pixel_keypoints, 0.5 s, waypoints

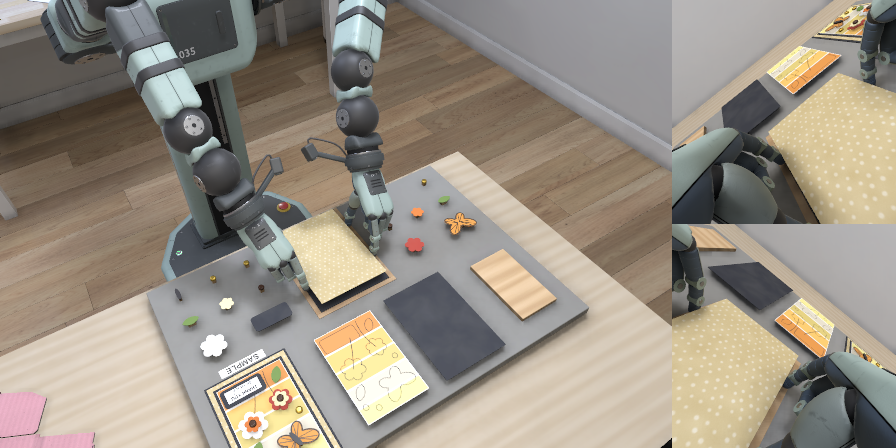R -71 73 869, 26 56 79, 51 61 -60, 47, tips 12 -1 105, 13 80 105, 5 37 61, -9 34 55. L 43 20 914, -18 76 63, -51 -61 60, 47, tips 12 2 105, 13 -80 105, 5 -36 62, -9 -34 55. Base. Camera 1516, -5 -68 -73

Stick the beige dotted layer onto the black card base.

R427510501445552499462589503t501501500i500500500m500500500r500500500 L542432506517499504536533507t501500500i500499500m500500500r500500500 B500500500
